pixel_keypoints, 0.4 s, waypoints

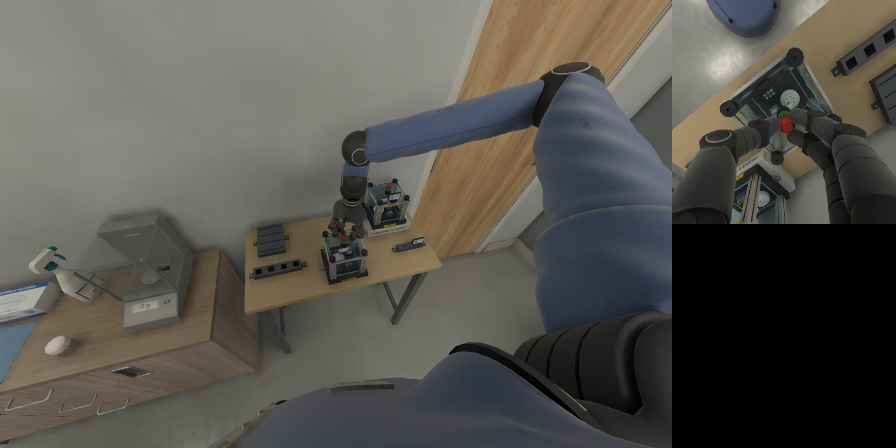R 36 44 847, -6 63 77, -90 -37 23, 9, tips 0 -16 176, 15 16 178, -15 15 178. Base. Head -14 48. Camera 860, 0 -67 -75

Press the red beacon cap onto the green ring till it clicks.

R512486505511519506506516503t500524488i500479490m500481491 B500500500 E500500
